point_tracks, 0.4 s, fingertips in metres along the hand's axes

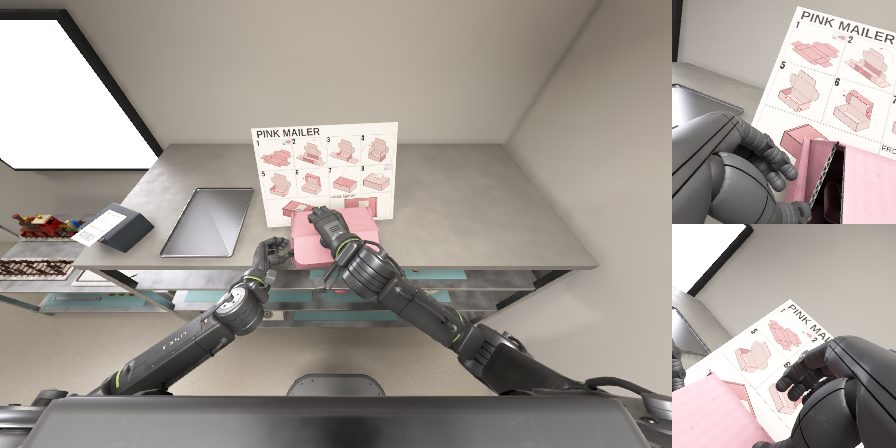R -43 17 540, -27 12 96, -40 -92 0, 43, tips 12 13 104, 18 68 105, 3 69 105, -11 71 102, -23 73 92. L -128 62 594, 63 -17 76, 62 70 -36, 18, tips 13 -24 105, 17 -55 105, 3 -54 105, -10 -55 102, -23 -57 92. Base. Head 0 52. Camera 1453, 0 -62 -79
0: (329.4, 224.7, 0.425)
1: (322.3, 242.2, 0.540)
2: (311.8, 218.0, 0.540)
3 thumb: (0.012, 0.013, 0.104)
4 index: (0.018, 0.068, 0.105)
5 middle: (0.003, 0.069, 0.105)
6 ring: (-0.011, 0.071, 0.102)
7 little: (-0.023, 0.073, 0.092)
10: (244.3, 259.6, 0.502)
11: (290.5, 251.7, 0.587)
12: (282.8, 241.2, 0.600)
13 thumb: (0.013, -0.024, 0.105)
14 index: (0.017, -0.055, 0.105)
15 middle: (0.003, -0.054, 0.105)
16 ring: (-0.010, -0.055, 0.102)
17 little: (-0.023, -0.057, 0.092)
base: (0.000, 0.000, 0.000)
head: (0.001, 0.902)

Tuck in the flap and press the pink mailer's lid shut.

0: (318.5, 225.9, 0.423)
1: (314.0, 244.9, 0.538)
2: (301.6, 217.5, 0.537)
3 thumb: (0.012, 0.006, 0.104)
4 index: (0.018, 0.071, 0.105)
5 middle: (0.003, 0.070, 0.105)
10: (244.7, 260.2, 0.504)
11: (291.4, 253.3, 0.588)
12: (282.3, 241.0, 0.604)
13 thumb: (0.003, -0.017, 0.105)
15 middle: (0.003, -0.055, 0.105)
